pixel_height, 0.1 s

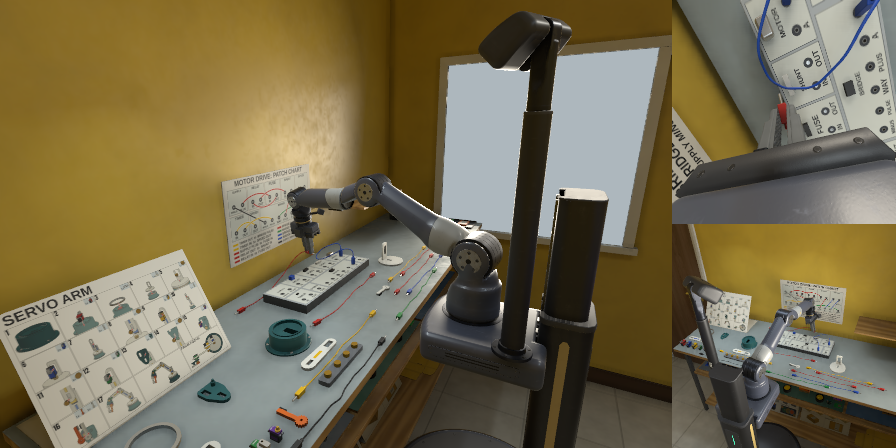R -119 510 1431, 12 98 15, 79 0 -61, 11. Base. Camera 606, -1 27 96, 100 3 0

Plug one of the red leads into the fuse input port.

R308249097496504504489 B500500500
